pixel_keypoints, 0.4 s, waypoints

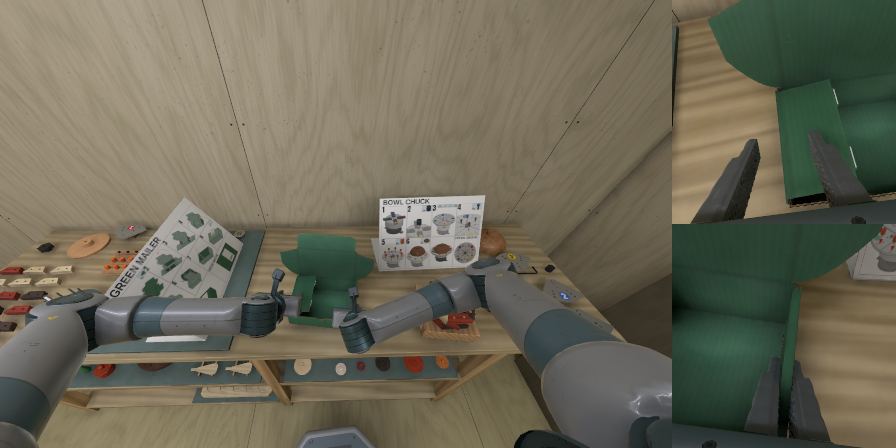R 65 294 786, 6 14 99, 100 7 -7, 9. L -149 235 740, 6 14 99, 100 6 -7, 55. Base. Camera 773, 0 -74 -67

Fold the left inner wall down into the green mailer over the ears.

R518639506515625505521625506 L446621557466610548445608547 B500500500
